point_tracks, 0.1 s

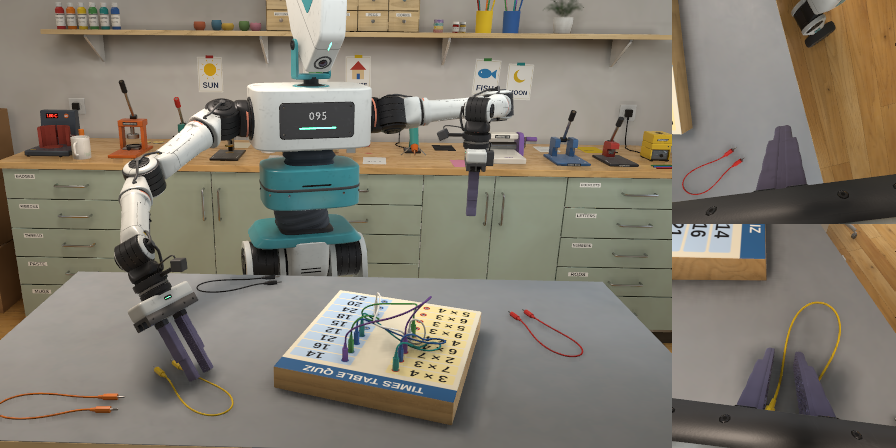R -267 283 1202, 49 87 -2, -50 26 -82, 28. L 349 -34 1595, 0 95 30, 16 -30 94, 0. Base. Camera 660, 1 -95 -30
0: (168.0, 314.6, 1.205)
1: (206.2, 362.9, 1.222)
2: (189.5, 374.1, 1.183)
10: (473.5, 164.3, 1.558)
11: (470.0, 208.8, 1.604)
12: (470.3, 211.0, 1.585)
base: (0.000, 0.000, 0.000)

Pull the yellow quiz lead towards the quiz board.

0: (168.5, 318.6, 1.207)
1: (206.4, 366.9, 1.224)
2: (189.7, 378.1, 1.185)
